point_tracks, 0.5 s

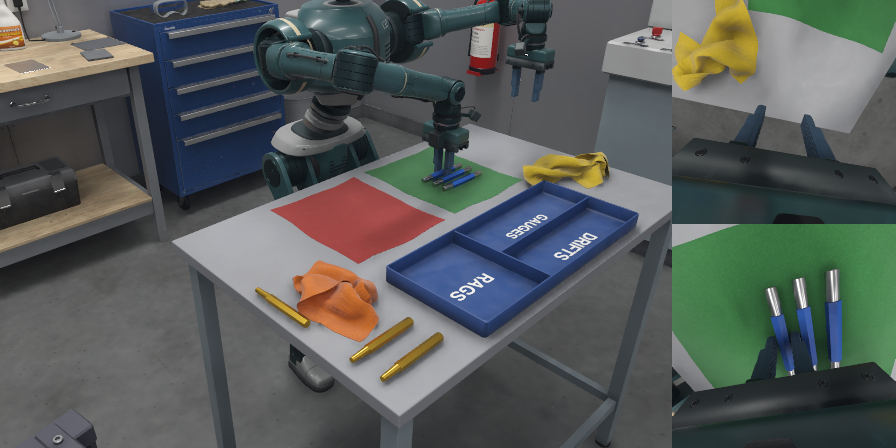R 270 -134 1552, 2 86 50, 65 37 -66, 20. L 492 -338 1596, 2 88 48, -67 -35 66, 50. Base. Camera 665, -2 -87 -49
0: (445.2, 125.2, 1.491)
1: (435.7, 167.5, 1.565)
2: (447.9, 172.5, 1.539)
10: (530.5, 46.4, 1.539)
11: (512.6, 90.4, 1.619)
12: (536.2, 96.0, 1.573)
base: (0.000, 0.000, 0.000)

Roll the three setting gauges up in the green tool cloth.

0: (445.9, 117.5, 1.481)
1: (435.9, 160.4, 1.555)
2: (448.1, 165.4, 1.528)
